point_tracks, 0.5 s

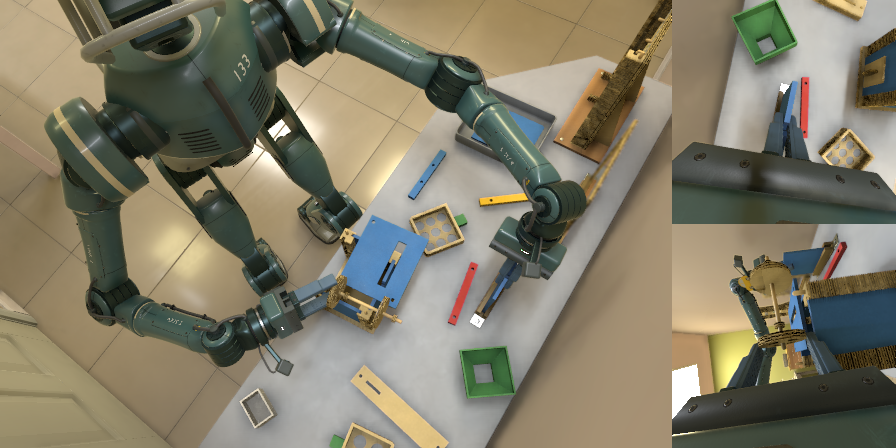R -9 117 887, 89 -43 16, 8 48 87, 61. L 315 103 920, -14 65 75, -81 -50 29, 6. Base. Camera 1045, -11 -35 -93
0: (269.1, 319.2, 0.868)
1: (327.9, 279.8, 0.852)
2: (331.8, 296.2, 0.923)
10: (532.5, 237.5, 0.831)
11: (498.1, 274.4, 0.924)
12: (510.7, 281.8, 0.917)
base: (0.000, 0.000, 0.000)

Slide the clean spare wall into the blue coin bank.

0: (271.1, 320.7, 0.879)
1: (329.8, 282.6, 0.869)
2: (332.1, 297.7, 0.934)
10: (540.0, 228.2, 0.785)
11: (502.9, 268.0, 0.878)
12: (516.0, 275.6, 0.871)
